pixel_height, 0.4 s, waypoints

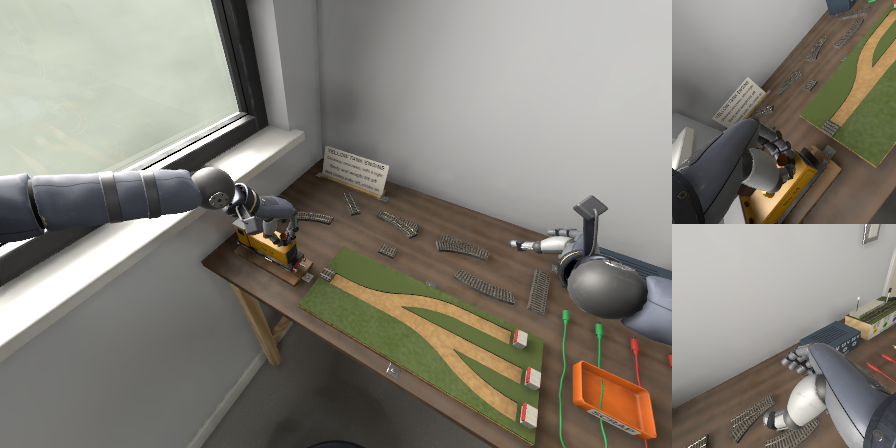R 402 424 367, -20 64 74, 97 0 26, 75, tips 15 2 124, 21 92 125, 4 92 125, -12 93 122, -28 94 107. L -123 496 433, 0 100 0, -77 0 -64, 6, tips 16 -35 124, 24 -55 125, 5 -56 125, -9 -40 59, -21 -41 54. Base. Camera 614, 0 72 70, 100 0 0

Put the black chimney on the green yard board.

R534239191500500500501t500499500m500499500r500500500l500500500 L283238118500441500494t501486495i497509497m500509495r500500498l500500498 B500500500
